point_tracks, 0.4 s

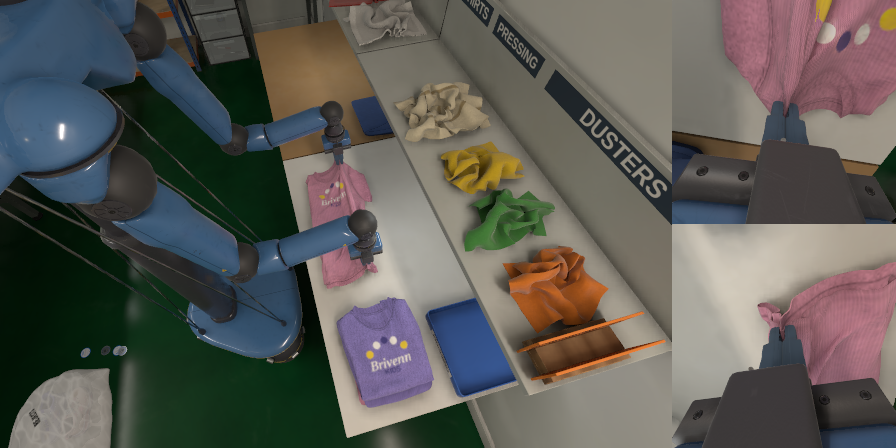R 92 111 1007, 11 49 86, -97 23 0, 4. L 11 -241 1216, 11 49 86, -97 23 0, 4. Base. Camera 1002, -3 -51 -86
0: (363.1, 241.6, 0.904)
1: (368.3, 257.7, 1.007)
2: (360.8, 259.5, 1.007)
10: (334.4, 136.0, 1.113)
11: (334.9, 159.8, 1.216)
12: (341.2, 158.3, 1.217)
base: (0.000, 0.000, 0.000)

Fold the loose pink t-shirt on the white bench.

0: (349.1, 237.8, 0.862)
1: (359.5, 253.7, 0.965)
2: (351.2, 256.0, 0.967)
10: (322.0, 128.1, 1.069)
11: (325.9, 153.0, 1.173)
12: (332.6, 151.0, 1.172)
